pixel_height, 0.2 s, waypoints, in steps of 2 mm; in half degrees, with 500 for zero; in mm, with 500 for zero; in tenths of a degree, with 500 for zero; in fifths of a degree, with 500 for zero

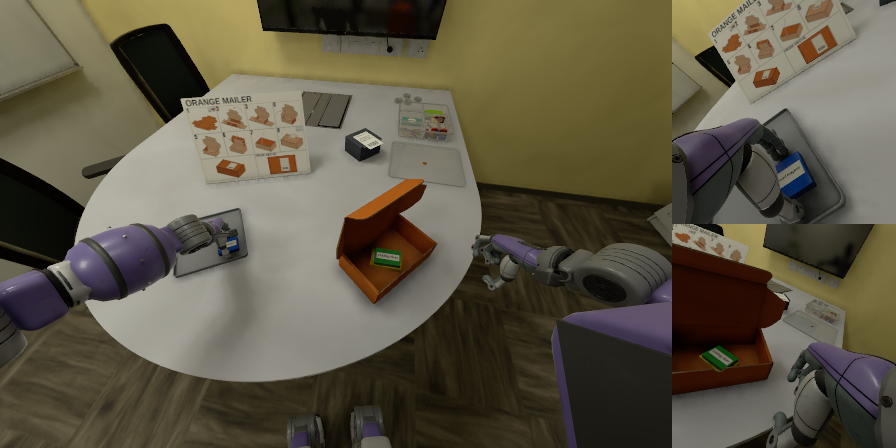R 328 471 239, -24 97 0, 0 0 100, 29, tips 16 17 107, 16 77 107, 6 43 74, -10 40 66. L -341 592 382, 0 100 0, 36 0 -93, 66, tips 15 -6 125, 24 -87 125, 6 -87 126, -10 -40 66. Base. Head -6 52. Camera 1362, 0 79 62, 100 0 0

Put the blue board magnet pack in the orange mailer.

R477267445500500500501t500500500i500500500m500500500r500500500 L226243385500500500483t500490500i500511500m500511500r500500500 B500500500 E500500
